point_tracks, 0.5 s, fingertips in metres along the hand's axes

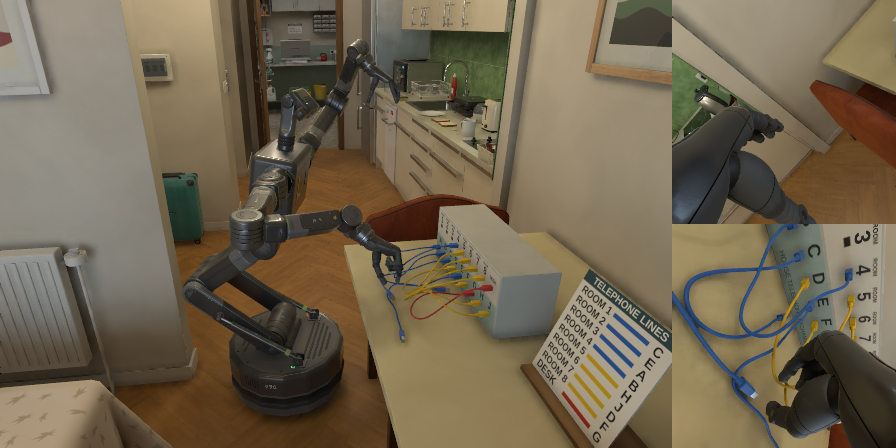R 165 166 1360, 15 97 -17, 97 -12 21, 13, tips 15 27 124, 15 67 125, 7 43 74, -10 40 66, -21 40 59. L 193 -512 1879, 2 92 40, -99 -5 15, 96, tips 15 12 123, 21 -106 124, 4 -106 125, -13 -107 122, -28 -104 102. Base. Camera 1557, -2 -92 -40
0: (383.1, 239.1, 1.380)
1: (384.6, 279.1, 1.356)
2: (395.2, 277.5, 1.363)
3 thumb: (0.015, 0.027, 0.124)
4 index: (0.015, 0.067, 0.125)
5 middle: (0.007, 0.043, 0.074)
6 ring: (-0.010, 0.040, 0.066)
7 little: (-0.021, 0.040, 0.059)
10: (382.3, 69.0, 1.830)
11: (367.6, 99.3, 1.887)
12: (395.7, 99.5, 1.870)
13 thumb: (0.015, 0.012, 0.123)
14 index: (0.021, -0.106, 0.124)
15 middle: (0.004, -0.106, 0.125)
16 ring: (-0.013, -0.107, 0.122)
17 little: (-0.028, -0.104, 0.102)
base: (0.000, 0.000, 0.000)

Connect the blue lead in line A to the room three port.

0: (379.8, 251.6, 1.424)
1: (385.9, 288.7, 1.373)
2: (396.0, 286.7, 1.382)
3 thumb: (0.016, 0.026, 0.124)
10: (382.4, 69.0, 1.830)
11: (367.6, 99.3, 1.887)
12: (395.7, 99.5, 1.870)
